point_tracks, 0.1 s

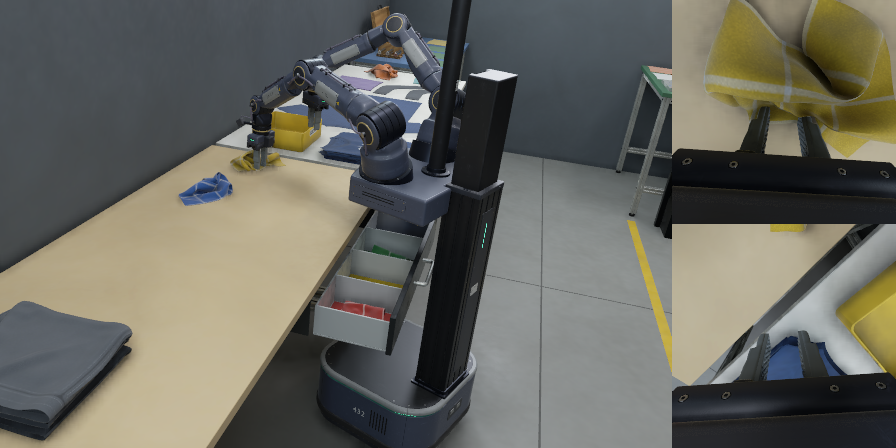R -83 -371 2428, -8 90 42, -57 -39 73, 30. L -277 -217 2360, -9 90 42, 48 -33 81, 30. Base. Camera 1633, 8 -90 -42
0: (315.0, 92.6, 2.378)
1: (316.4, 126.1, 2.410)
2: (309.3, 122.4, 2.446)
10: (260.3, 131.8, 2.309)
11: (263.0, 161.7, 2.380)
12: (255.1, 165.2, 2.339)
base: (0.000, 0.000, 0.000)

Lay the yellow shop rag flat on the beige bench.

10: (260.3, 132.5, 2.311)
11: (263.0, 162.4, 2.381)
12: (255.1, 165.9, 2.341)
